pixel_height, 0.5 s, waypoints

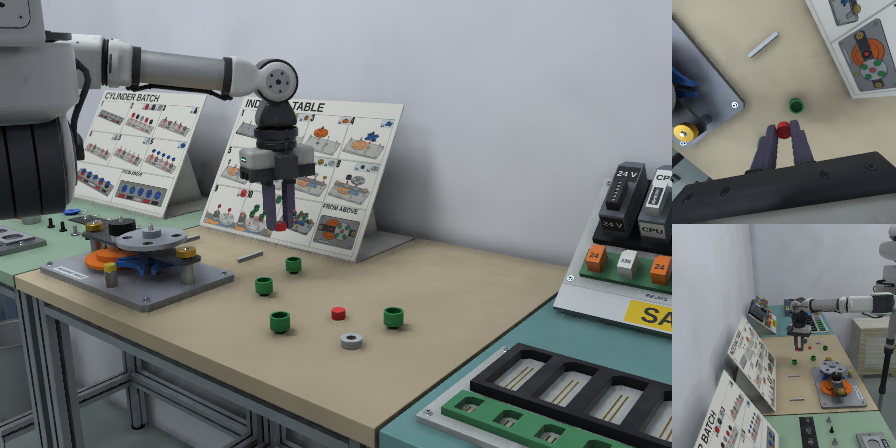R -96 272 1038, 0 100 0, 87 0 49, 19. Base. Camera 368, 0 26 97, 100 2 0

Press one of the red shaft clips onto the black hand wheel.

R161198128500500500491 B500500500
